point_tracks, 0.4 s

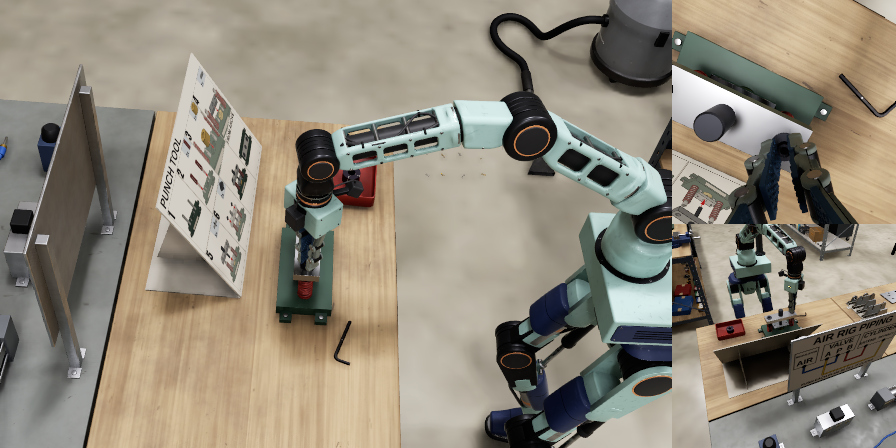R -52 63 1706, -8 63 78, 64 63 -45, 11. Base. Camera 2410, 8 -63 -77
0: (311.0, 216.0, 1.613)
1: (302.4, 250.9, 1.713)
2: (312.6, 261.4, 1.699)
base: (0.000, 0.000, 0.000)

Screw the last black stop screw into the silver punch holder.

0: (310.8, 216.5, 1.613)
1: (307.9, 252.5, 1.712)
2: (305.9, 260.7, 1.699)
